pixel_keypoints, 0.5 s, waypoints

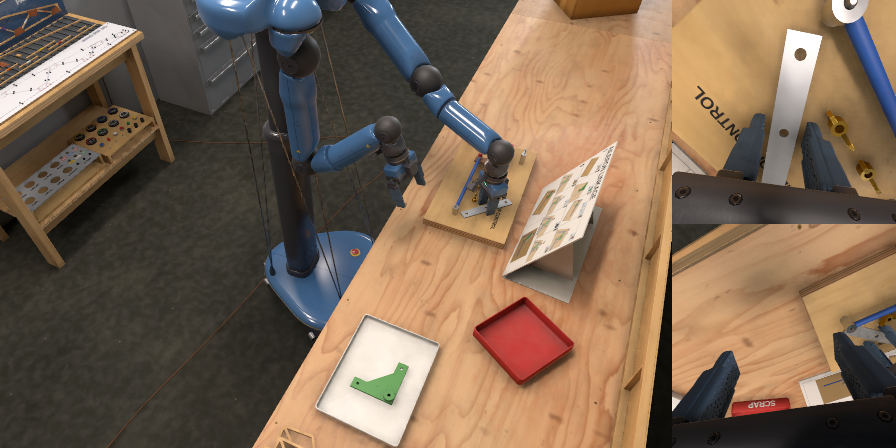R 221 -94 1581, 36 72 59, 63 -65 42, 94. L 482 -56 1704, 3 67 74, -32 -70 64, 38. Base. Camera 1286, -3 -67 -74

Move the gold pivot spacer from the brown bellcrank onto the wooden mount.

R561403500 L673362531665398527665413531
